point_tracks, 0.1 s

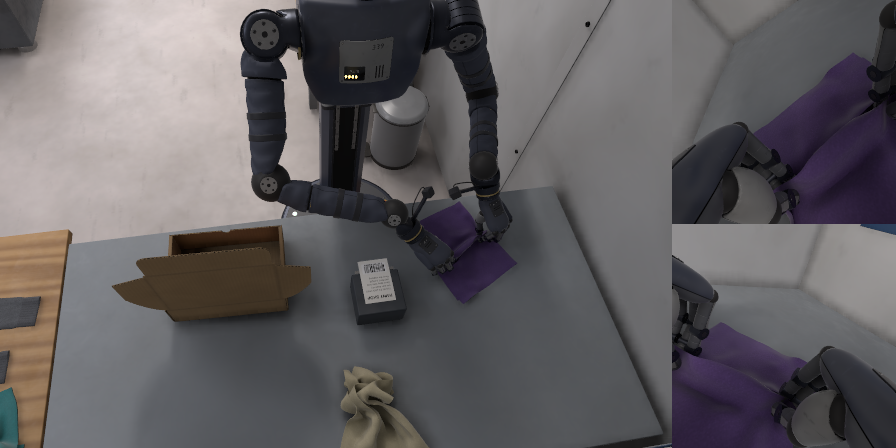R 294 98 1305, 38 40 83, 64 53 -55, 0, tips 18 47 121, 18 60 127, 3 51 124, -12 47 121, -28 50 109. L 407 36 1348, -5 51 86, -53 -74 41, 0, tips 15 -37 124, 21 -51 126, 3 -51 125, -12 -47 122, -27 -49 110. Base. Camera 1196, 3 -49 -87
0: (434.8, 242.9, 1.205)
1: (441.3, 257.1, 1.310)
2: (446.9, 261.4, 1.299)
3: (0.018, 0.047, 0.121)
4: (0.018, 0.060, 0.127)
5: (0.003, 0.051, 0.124)
6: (-0.012, 0.047, 0.121)
7: (-0.028, 0.050, 0.109)
10: (495.6, 213.1, 1.246)
11: (478.8, 233.3, 1.353)
12: (483.5, 238.7, 1.344)
13: (0.015, -0.037, 0.124)
14: (0.021, -0.051, 0.126)
15: (0.003, -0.051, 0.125)
16: (-0.012, -0.047, 0.122)
17: (-0.027, -0.049, 0.110)
base: (0.000, 0.000, 0.000)

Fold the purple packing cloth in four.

0: (434.8, 243.6, 1.206)
1: (441.2, 257.7, 1.311)
2: (446.9, 262.0, 1.301)
3: (0.019, 0.069, 0.109)
4: (0.020, 0.036, 0.117)
5: (0.004, 0.045, 0.121)
6: (-0.012, 0.048, 0.122)
10: (495.4, 213.8, 1.248)
11: (478.5, 233.8, 1.355)
12: (483.2, 239.2, 1.347)
13: (0.019, -0.070, 0.108)
14: (0.019, -0.030, 0.115)
15: (0.005, -0.041, 0.120)
